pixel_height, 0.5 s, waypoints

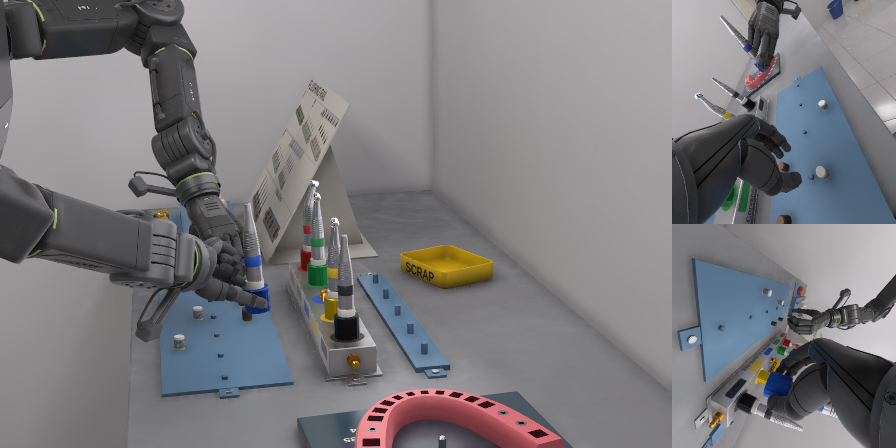R -113 406 1250, 80 51 31, -36 0 93, 26, tips 12 20 104, 20 58 105, 5 58 105, -9 36 47, -18 35 42. L -189 454 1484, 0 100 1, -55 0 83, 28, tips 12 -19 104, 18 -59 105, 3 -59 105, -11 -60 102, -23 -61 92. Base. Camera 514, -1 25 97, 100 3 0

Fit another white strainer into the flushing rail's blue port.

R251296108500500500485t501521494i499488497m500489496r500500500l500500500 L195279060500558501499t500500500i500500500m500500500r500500500l500500500 B500500500
